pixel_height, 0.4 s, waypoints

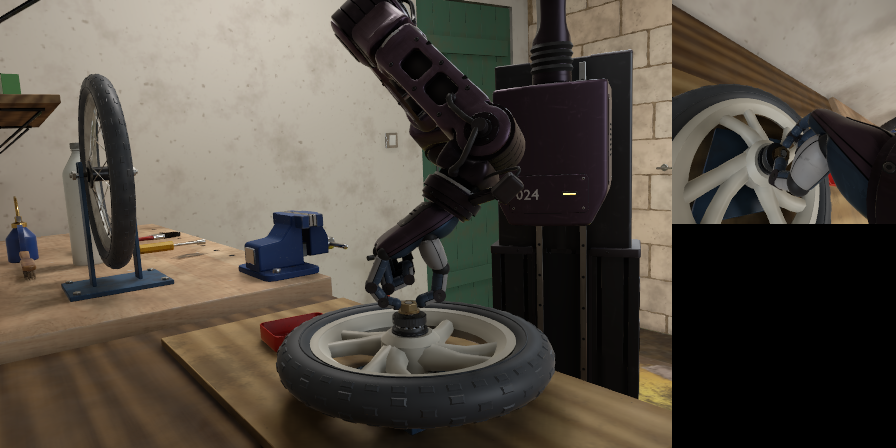R 68 170 571, 0 100 0, -100 0 -2, 8, tips 14 25 90, 15 53 91, 5 37 52, -9 35 47, -18 35 42. Base. Camera 278, -1 12 99, 100 6 0

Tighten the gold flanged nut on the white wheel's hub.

R407310107500397499506t499496500i499504500m500500503r500500502l500499502 B500500500
